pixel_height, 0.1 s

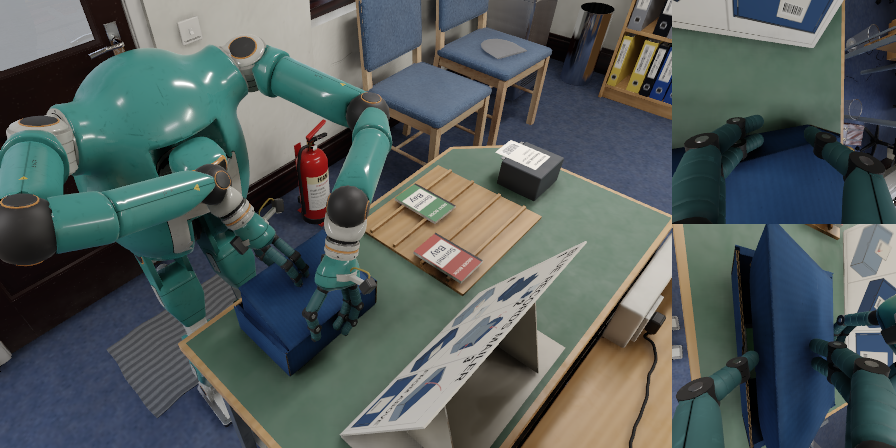R -119 741 647, 51 84 -16, 61 -49 -62, 56, tips 0 -36 145, 12 36 147, -12 38 147. L -41 768 533, -17 88 -43, -72 -41 -56, 44, tips 0 31 146, 12 -30 147, -12 -31 147. Base. Camera 847, -3 69 73, 100 4 0

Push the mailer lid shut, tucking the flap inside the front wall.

R288270111508500509487t500501500m500494499 L328327080500500500490t500492498i500506498m500506499 B500500500
